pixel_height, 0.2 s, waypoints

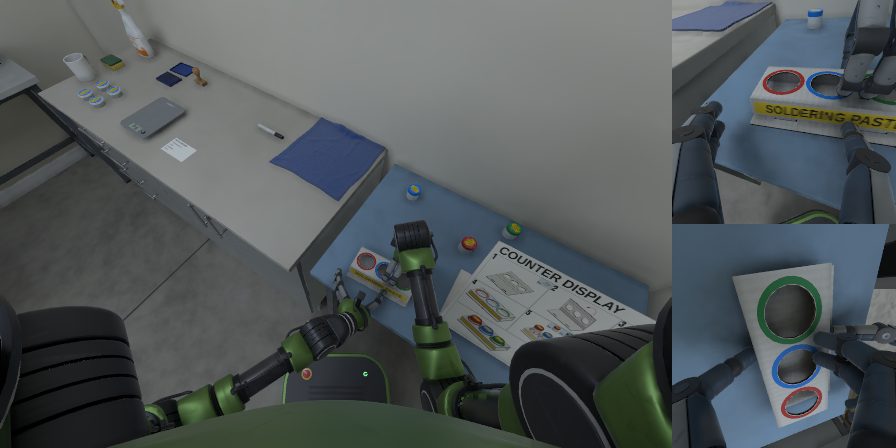R 181 802 307, -16 96 -24, -53 -29 -80, 56, tips 0 -36 137, 12 38 138, -12 38 138. L 74 802 267, 22 46 86, 93 17 -33, 126, tips 0 74 146, 12 -74 147, -12 -74 147. Base. Camera 830, 0 86 51, 100 0 0

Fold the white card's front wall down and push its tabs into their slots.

R393271027500500500499t500501499i500498500m500500500 L359284017500500500500t500500499i500500500m500500500 B500500500
